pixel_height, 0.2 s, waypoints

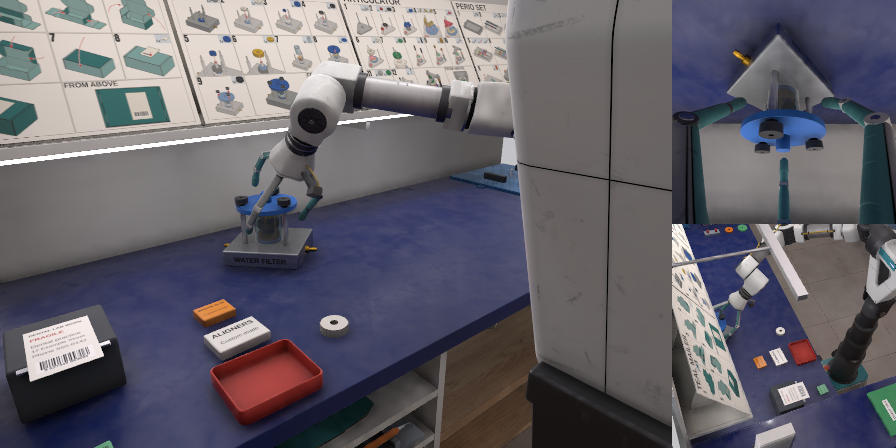R -144 297 903, -39 76 52, -92 -33 -22, 128, tips 0 -70 199, 61 35 200, -61 35 200. Base. Camera 408, -1 35 94, 100 2 0

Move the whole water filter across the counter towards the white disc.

R268208111500500500487t500510500i493496500m507495500 B500500500
